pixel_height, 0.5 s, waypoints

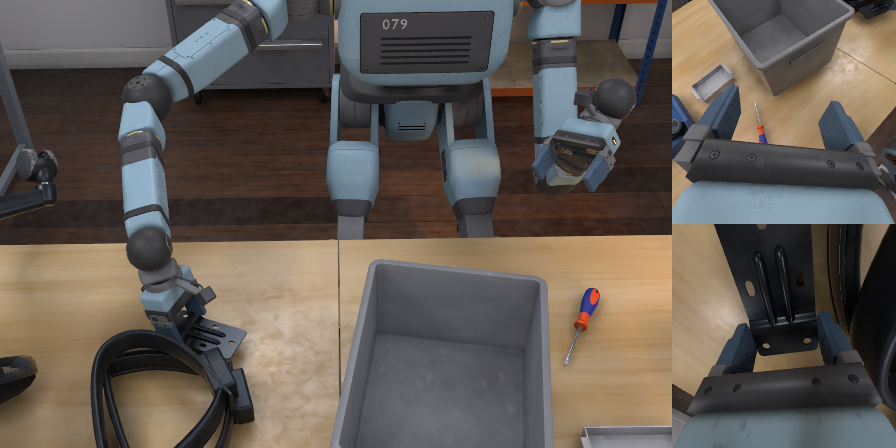R -295 1045 976, 22 97 -9, -38 0 -92, 72. L 386 806 1097, -58 45 -68, -64 27 72, 94. Camera 1089, -1 64 77, 100 2 0

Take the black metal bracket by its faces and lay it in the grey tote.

R196279147507505497490 L508182288475520472481
